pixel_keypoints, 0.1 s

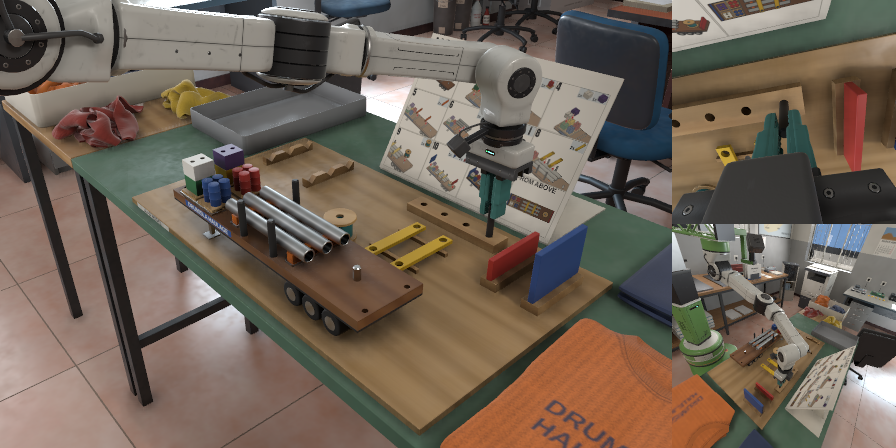R 261 -27 1056, 2 86 51, 65 38 -66, 11. Base. Camera 606, -2 -86 -51

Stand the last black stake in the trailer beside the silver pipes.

R663373499649470496659476502 B500500500
